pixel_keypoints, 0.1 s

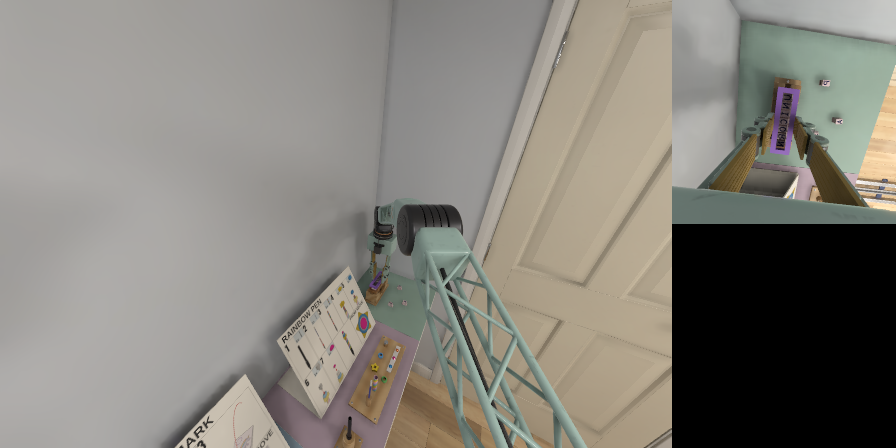R 218 266 1142, 0 90 44, 84 23 -48, 39. Base. Camera 863, 0 -89 -45

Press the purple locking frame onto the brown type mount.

R543548501537575498546579505
